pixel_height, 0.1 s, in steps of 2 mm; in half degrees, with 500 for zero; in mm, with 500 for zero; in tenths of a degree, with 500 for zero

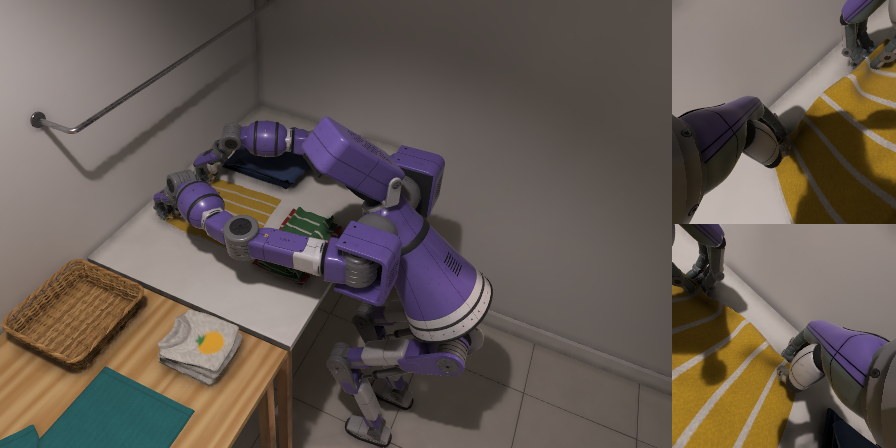R -381 1198 1450, 3 100 -2, -97 3 22, 0, tips 17 46 118, 21 60 123, 4 60 123, -13 61 122. L -460 1198 1275, 3 100 -1, 80 -3 -60, 0, tips 17 -47 118, 20 -60 123, 4 -60 123, -13 -62 122. Base. Camera 2032, 4 69 72, 100 -5 0

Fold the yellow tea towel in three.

R208182415500500499500t500504499i500492498m500498499r500498500 L174215414499500499500t500497500i500508499m500502499r500503500 B500500500
